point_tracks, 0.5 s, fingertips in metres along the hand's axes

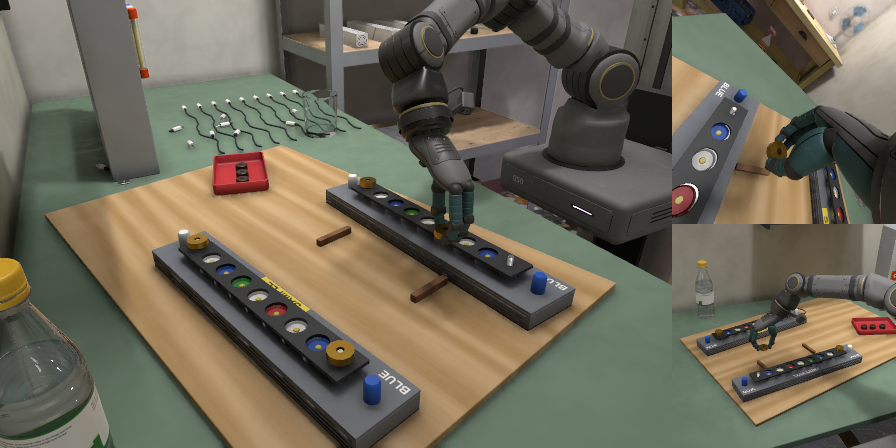R 136 5 631, 2 88 48, 26 46 -85, 21, tips 13 21 104, 18 56 105, 4 55 106. Base. Camera 411, -3 -88 -47
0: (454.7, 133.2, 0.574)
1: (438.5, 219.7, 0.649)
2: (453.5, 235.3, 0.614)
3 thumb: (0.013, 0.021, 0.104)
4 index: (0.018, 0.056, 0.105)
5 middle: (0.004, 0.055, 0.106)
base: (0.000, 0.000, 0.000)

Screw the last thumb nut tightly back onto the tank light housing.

0: (510.0, 132.2, 0.574)
1: (485.1, 225.0, 0.635)
2: (507.2, 228.3, 0.627)
3 thumb: (0.013, 0.034, 0.101)
4 index: (0.017, 0.049, 0.103)
5 middle: (0.004, 0.049, 0.104)
